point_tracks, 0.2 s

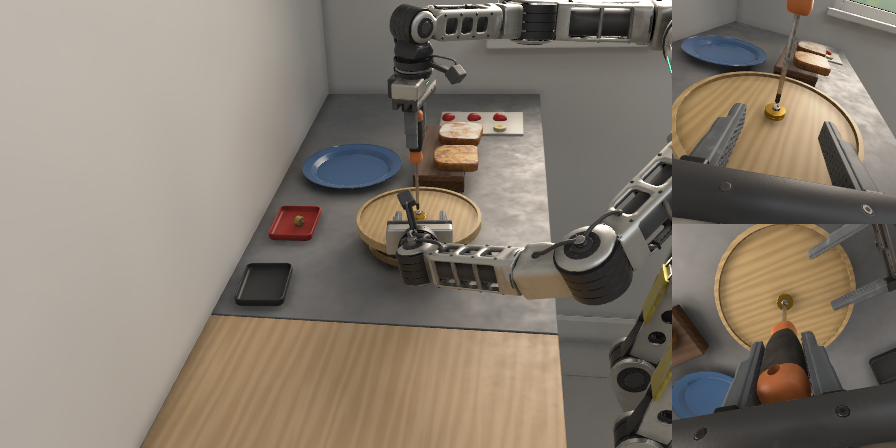R 146 -159 1449, 8 86 50, -39 49 -78, 33. L 154 -11 1445, 12 -35 93, 99 -1 -13, 69. Base. Camera 1686, -7 -86 -50
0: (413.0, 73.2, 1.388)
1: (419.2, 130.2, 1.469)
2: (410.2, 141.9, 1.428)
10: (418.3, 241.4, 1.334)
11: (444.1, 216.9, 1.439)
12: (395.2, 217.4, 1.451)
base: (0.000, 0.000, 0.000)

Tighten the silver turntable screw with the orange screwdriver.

0: (412.6, 73.3, 1.388)
1: (413.3, 133.9, 1.457)
2: (415.5, 138.3, 1.440)
10: (418.4, 241.5, 1.334)
11: (444.2, 216.9, 1.440)
12: (395.3, 217.4, 1.451)
